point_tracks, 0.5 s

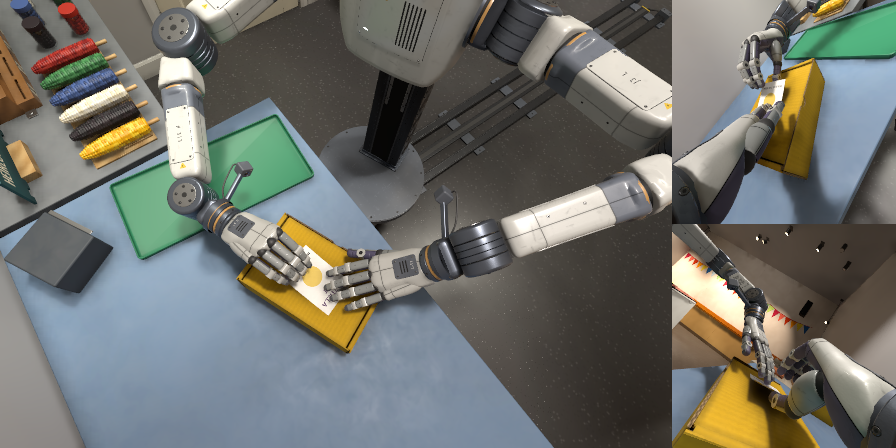R -68 71 632, 65 64 42, 53 2 -85, 27, tips 17 23 124, 21 65 126, 4 65 125, -12 65 122, -27 67 109. L 85 103 681, -10 36 93, 98 -10 15, 29, tips 56 -104 74, 27 -145 94, 4 -151 104, -18 -145 98, -40 -123 85. Base. Camera 1537, 5 -36 -93
0: (247.9, 219.6, 0.582)
1: (292.1, 260.8, 0.652)
2: (303.5, 263.9, 0.612)
3: (0.017, 0.023, 0.124)
4: (0.021, 0.065, 0.126)
5: (0.004, 0.065, 0.125)
6: (-0.012, 0.065, 0.122)
7: (-0.027, 0.067, 0.109)
10: (394.8, 259.1, 0.570)
11: (390.8, 274.2, 0.684)
12: (366.5, 277.2, 0.677)
13: (0.056, -0.104, 0.074)
14: (0.027, -0.145, 0.094)
15: (0.004, -0.151, 0.104)
16: (-0.018, -0.145, 0.098)
17: (-0.040, -0.123, 0.085)
base: (0.000, 0.000, 0.000)

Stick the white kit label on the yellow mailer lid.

0: (244.3, 217.3, 0.584)
1: (289.3, 258.8, 0.652)
2: (299.5, 261.5, 0.616)
3: (0.016, 0.027, 0.124)
4: (0.021, 0.066, 0.125)
5: (0.004, 0.066, 0.125)
6: (-0.012, 0.066, 0.122)
7: (-0.027, 0.068, 0.110)
10: (385.4, 258.4, 0.590)
11: (383.4, 273.1, 0.704)
12: (359.8, 276.0, 0.697)
13: (0.056, -0.105, 0.074)
14: (0.027, -0.142, 0.097)
15: (0.004, -0.154, 0.102)
17: (-0.040, -0.122, 0.085)
base: (0.000, 0.000, 0.001)
